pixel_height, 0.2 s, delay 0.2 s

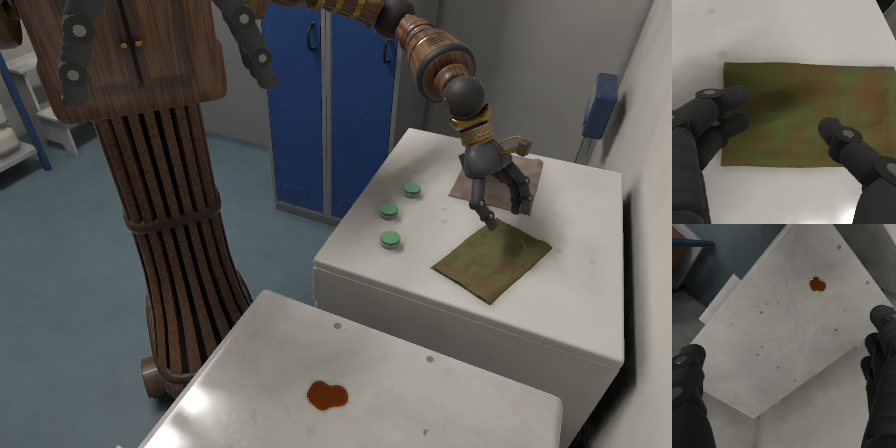R -135 152 382, 0 100 0, 92 0 40, 126, tips 0 -75 145, 23 74 147, 0 74 147, -23 74 147. L 324 557 714, 37 81 -45, -77 0 -64, 55, tips 0 37 145, 23 -35 146, 0 -35 146, -23 -103 129. Camera 635, 0 63 77, 100 -1 0

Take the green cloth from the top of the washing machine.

R171072483 L508230036499500500501t500500500i500499500m500499500r500500500
